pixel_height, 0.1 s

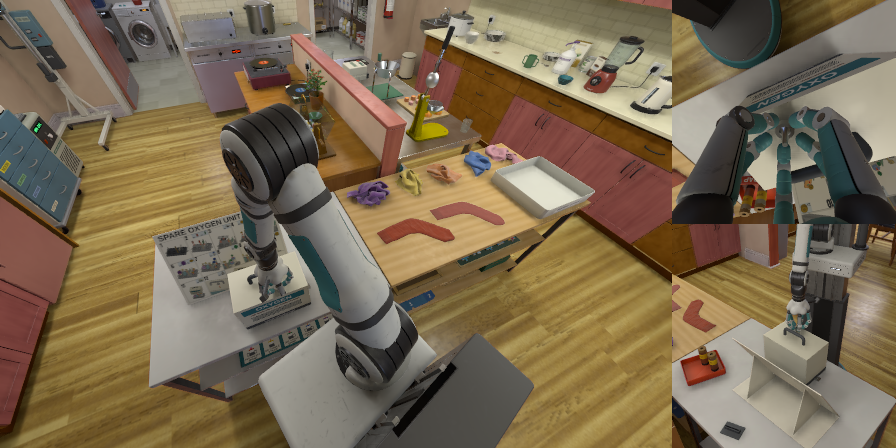R -206 813 395, 0 100 0, -58 0 82, 31, tips 0 -23 146, 22 -7 146, 14 19 147, -14 19 147, -22 -7 146. Base. Camera 1018, 0 77 64, 100 0 0

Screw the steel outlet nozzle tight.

R276284205500448500500t500500500i500500500m499499500r500500500l501500500 B500500500
